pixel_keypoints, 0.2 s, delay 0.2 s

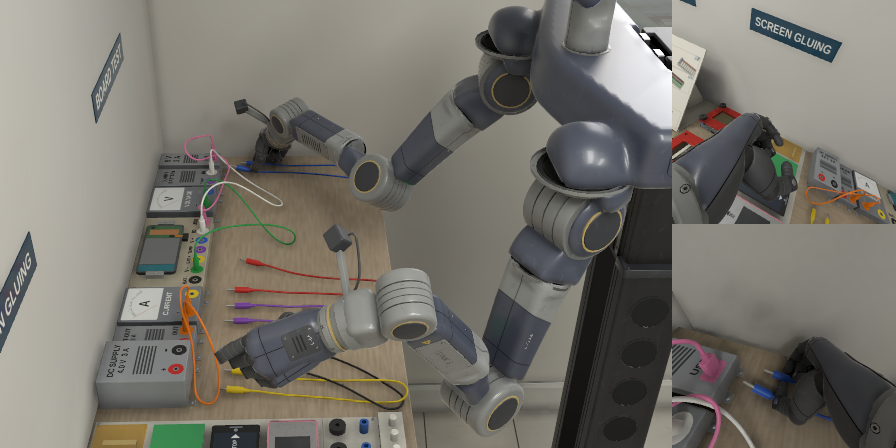R -187 -130 2019, -43 75 51, 7 -53 84, 6, tips 18 32 106, 18 62 108, 6 43 74, -10 40 66, -22 39 59. L -120 152 1143, -52 15 84, 76 -35 54, 14, tips 17 -27 106, 17 -68 108, 6 -44 74, -10 -40 66, -21 -39 60. Base. Camera 999, 1 -84 -55

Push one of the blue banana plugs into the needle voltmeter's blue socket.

R438351500417418502418412499t500505500i501495500m500500500r500500500l500500500 L451667500419664501394683499t499500500i500500500m500500500r500500500l500500500 B500500500
